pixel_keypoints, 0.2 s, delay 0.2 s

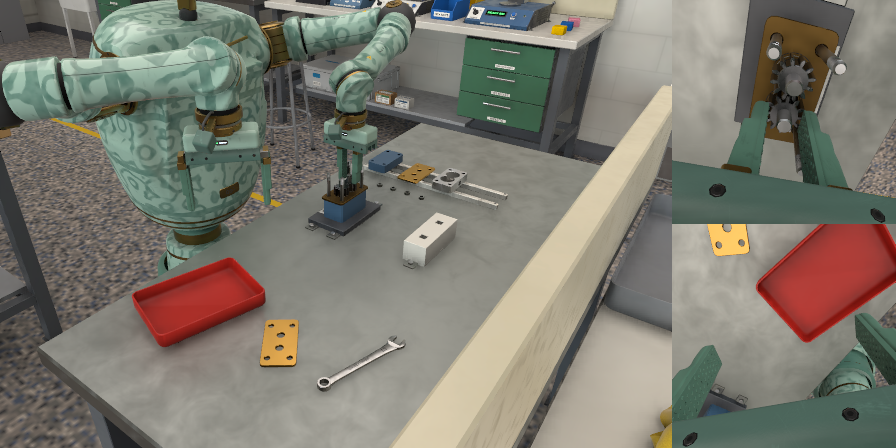R -173 -41 876, 0 86 51, -99 9 -14, 110. L 30 -109 1211, -1 86 51, -80 -31 51, 26. Base. Camera 629, 0 -86 -51

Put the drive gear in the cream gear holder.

R385356500 L513350500509424495516428506 B500500500
